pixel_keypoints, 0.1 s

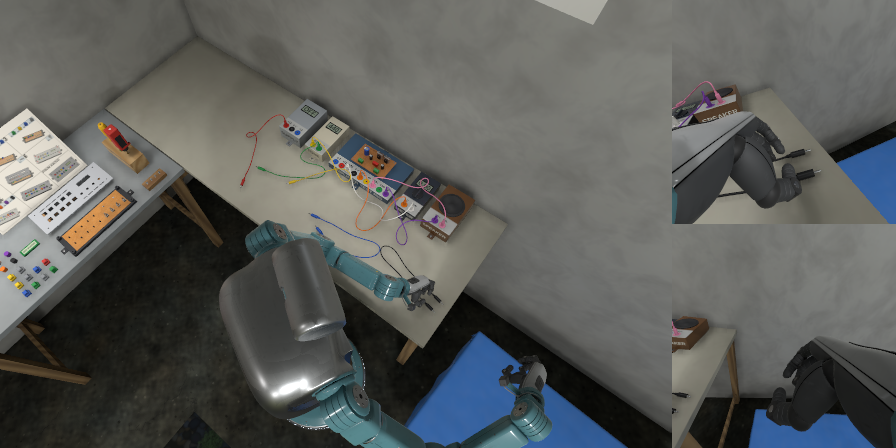R 497 392 1200, -21 -2 98, 88 -44 18, 9, tips 17 30 107, 18 64 108, 6 43 74. L 318 261 1500, 41 66 63, -65 70 -31, 9, tips 17 -30 106, 18 -65 108, 6 -43 74. Base. Camera 1527, -3 -44 -90

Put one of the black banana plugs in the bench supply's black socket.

Rt500500500i500500500m500500500 L581586509589619509593610509t499500500i500500500m500500500 B500500500
